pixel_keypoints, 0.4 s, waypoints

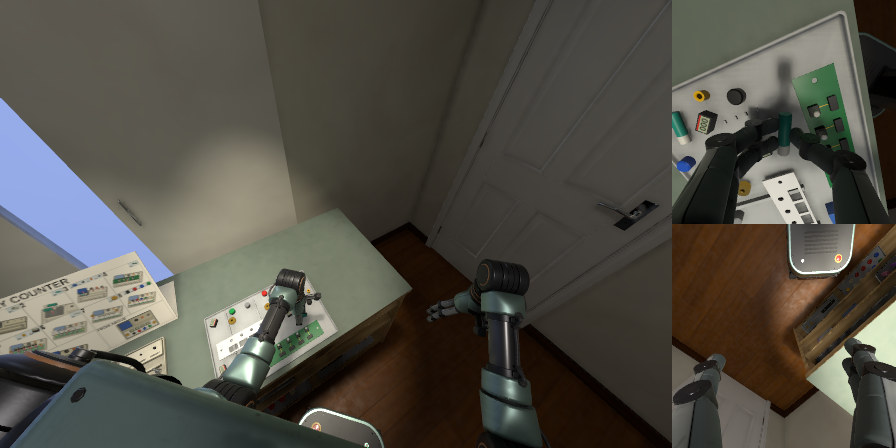R 346 275 638, 0 69 72, -97 -17 16, 126, tips 0 -75 146, 12 74 147, -12 74 147. L -132 333 827, 0 69 72, 12 71 -69, 8, tips 0 13 145, 12 -12 146, -12 -12 146. Base. Head 14 46. Camera 1664, 0 -69 -72

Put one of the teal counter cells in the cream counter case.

R638614501 L459607484464633490464626481t500485493i500511496m500511496 B500500500
